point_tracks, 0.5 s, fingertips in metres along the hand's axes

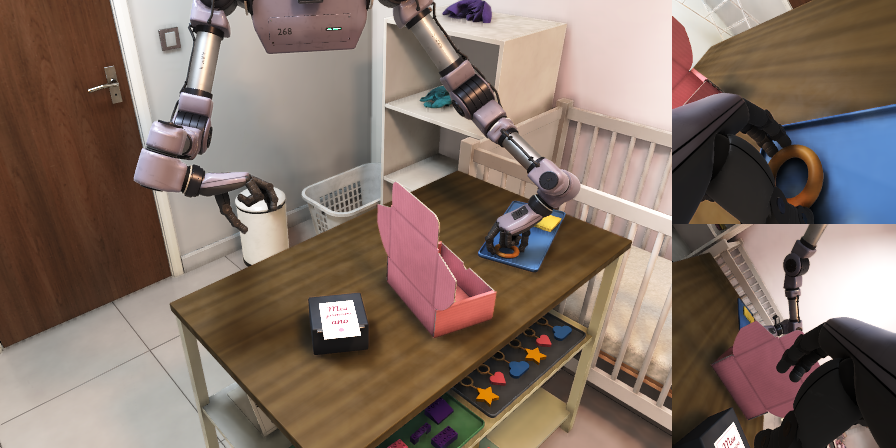R -167 -17 1158, 56 78 28, 73 -62 27, 60, tips 15 9 125, 24 85 126, 5 84 125, -11 40 66, -27 38 60. L 462 64 1483, 2 85 52, 100 -2 -1, 62, tips 15 -9 124, 24 -85 125, 5 -85 125, -11 -40 65, -27 -38 58. Base. Camera 1656, -3 -85 -52
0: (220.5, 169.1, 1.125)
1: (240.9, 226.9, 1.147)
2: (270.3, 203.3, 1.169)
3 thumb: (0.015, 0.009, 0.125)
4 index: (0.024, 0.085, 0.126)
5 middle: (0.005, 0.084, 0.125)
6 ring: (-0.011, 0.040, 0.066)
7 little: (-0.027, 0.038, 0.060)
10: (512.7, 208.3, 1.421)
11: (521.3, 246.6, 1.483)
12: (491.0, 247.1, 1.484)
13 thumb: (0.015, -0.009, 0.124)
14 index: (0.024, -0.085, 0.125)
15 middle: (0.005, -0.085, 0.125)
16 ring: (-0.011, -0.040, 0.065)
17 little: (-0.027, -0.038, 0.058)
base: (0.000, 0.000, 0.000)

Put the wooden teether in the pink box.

0: (220.5, 169.1, 1.125)
1: (240.9, 226.9, 1.147)
2: (270.4, 203.2, 1.169)
5 middle: (0.005, 0.085, 0.125)
10: (511.6, 200.7, 1.404)
11: (517.3, 239.7, 1.466)
12: (492.9, 240.2, 1.467)
13 thumb: (0.016, -0.024, 0.123)
14 index: (0.023, -0.077, 0.125)
15 middle: (0.005, -0.077, 0.124)
16 ring: (-0.011, -0.040, 0.060)
17 little: (-0.027, -0.038, 0.054)
